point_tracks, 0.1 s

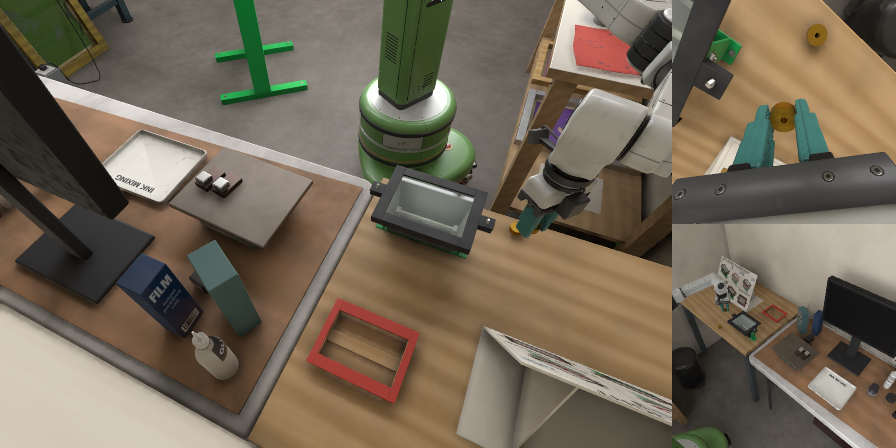R 351 1 678, 3 58 81, 93 -32 19, 25. Base. Camera 692, -3 -58 -81
0: (562.6, 178.1, 0.581)
1: (521.4, 227.8, 0.674)
2: (542.4, 219.8, 0.682)
base: (0.000, 0.000, 0.000)

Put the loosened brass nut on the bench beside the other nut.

0: (564.4, 194.8, 0.607)
1: (530.2, 238.1, 0.703)
2: (539.6, 235.0, 0.706)
